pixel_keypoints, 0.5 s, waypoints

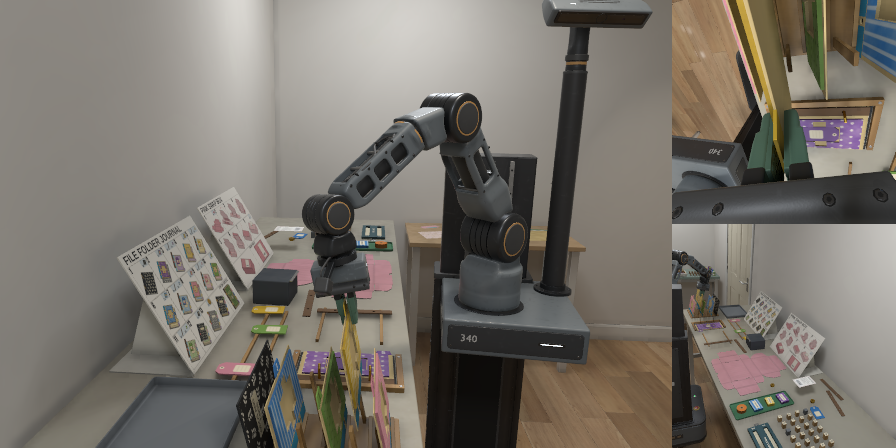R 24 163 947, 20 96 21, -98 18 12, 5. Base. Camera 581, 1 -97 -22

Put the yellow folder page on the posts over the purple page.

R497487621521570588511574591 B500500500
